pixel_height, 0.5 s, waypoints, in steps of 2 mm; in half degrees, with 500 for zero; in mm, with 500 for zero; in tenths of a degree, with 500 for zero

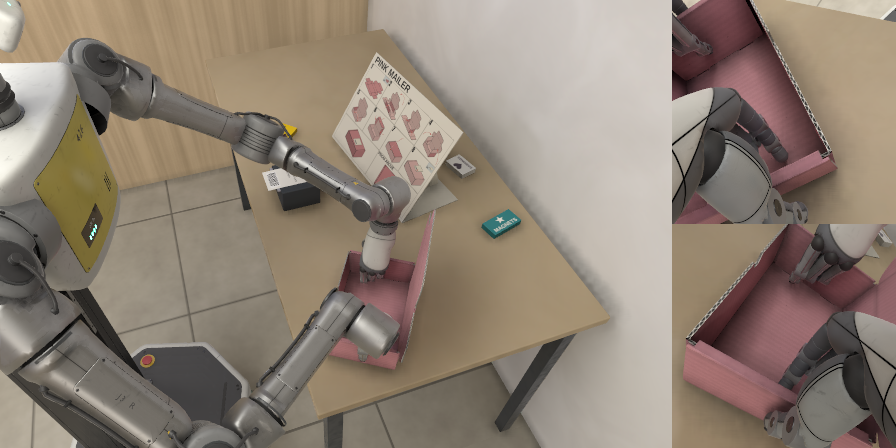R 66 1039 540, -9 99 -14, 28 16 95, 9, tips 16 33 133, 17 67 134, 7 50 69, -11 47 60. L 79 1049 773, -4 94 34, 16 -33 93, 26, tips 14 -21 134, 16 -81 135, 7 -47 80, -10 -44 72. Base. Camera 1884, 0 75 66, 100 0 0

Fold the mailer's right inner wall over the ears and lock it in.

R364350420500500500491t497504499i500499499m500499499r500500500 L366266417500500500499t500501500m500500500r499501499
